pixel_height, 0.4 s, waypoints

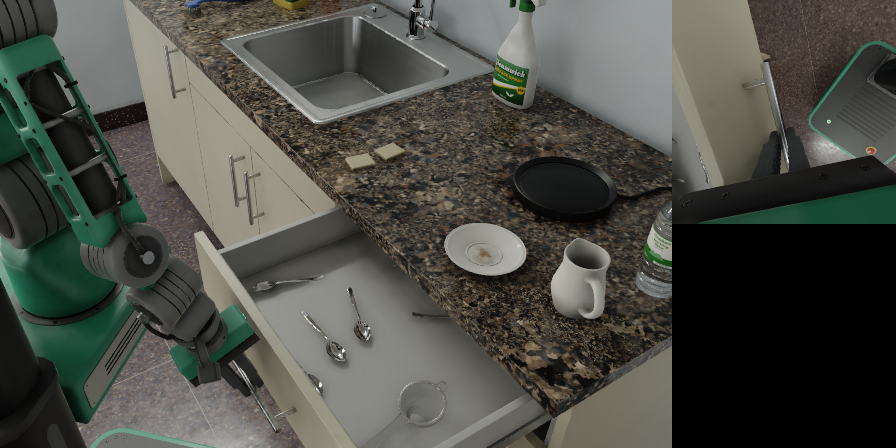R -144 823 642, 30 94 18, -80 35 -49, 12. Camera 857, -1 62 78, 100 1 0

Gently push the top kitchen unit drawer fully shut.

R336341034514501477488
